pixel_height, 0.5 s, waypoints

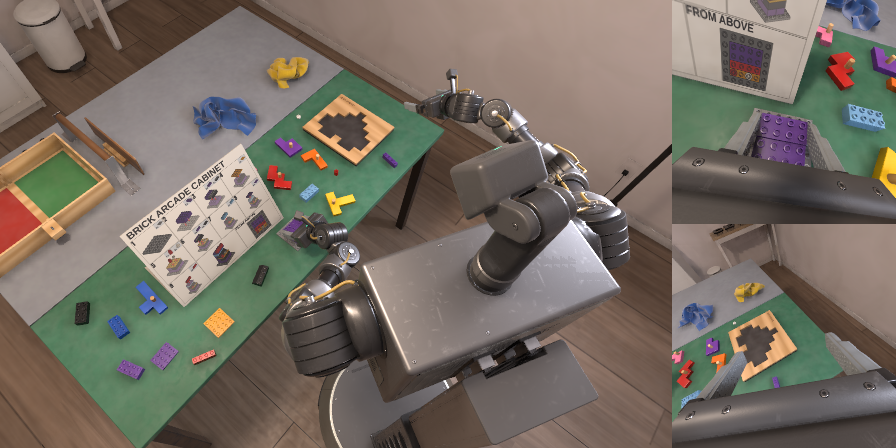R 304 1013 1025, -40 57 72, 88 0 48, 110. L -102 1265 705, -58 64 50, 65 0 76, 62. Base. Camera 1297, 2 87 49, 100 -3 0

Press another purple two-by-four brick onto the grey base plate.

R423098284 L293228015497500499490 B500500500
